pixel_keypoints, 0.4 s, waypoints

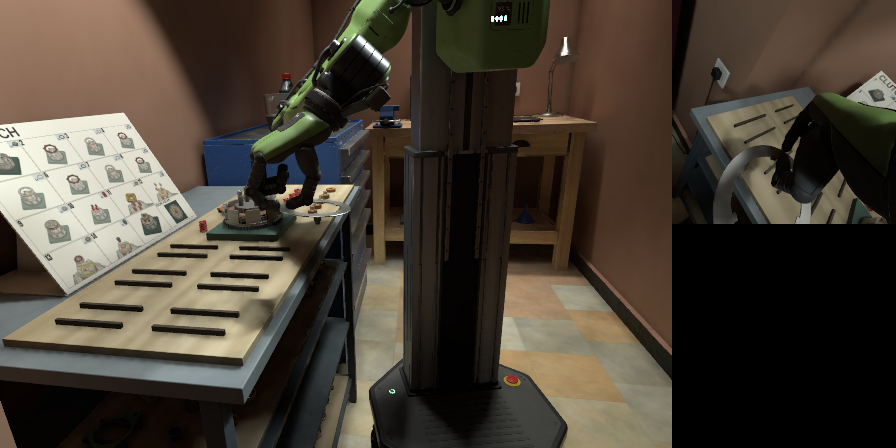R -76 -16 581, -6 95 30, -95 4 -32, 1, tips 18 34 107, 19 56 108, 7 43 69, -10 41 62. Base. Camera 1121, -5 -95 -31

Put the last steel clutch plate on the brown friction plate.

R446349500450481499438482501t501504498i500497498m500500500r500500500 B495500470
